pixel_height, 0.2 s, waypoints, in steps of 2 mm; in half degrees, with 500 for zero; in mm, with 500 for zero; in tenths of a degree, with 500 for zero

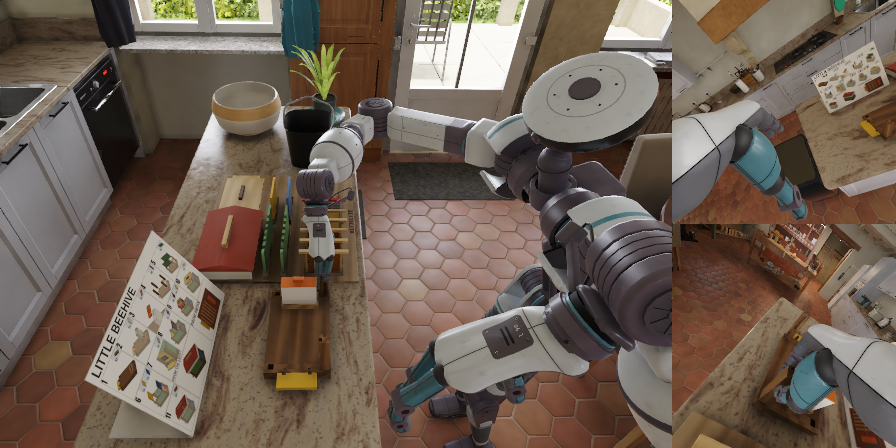R -18 909 824, 1 100 -4, 3 -4 -100, 5, tips 21 40 152, 25 75 155, 8 56 79. L 154 495 248, 0 100 0, 99 0 14, 119, tips 21 14 152, 30 -130 154, 6 -130 154. Base. Camera 1986, 1 66 75, 100 -2 0

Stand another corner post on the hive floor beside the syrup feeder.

R323272537501500500495t506536486i506464482m500500501 L457398746 B500500500
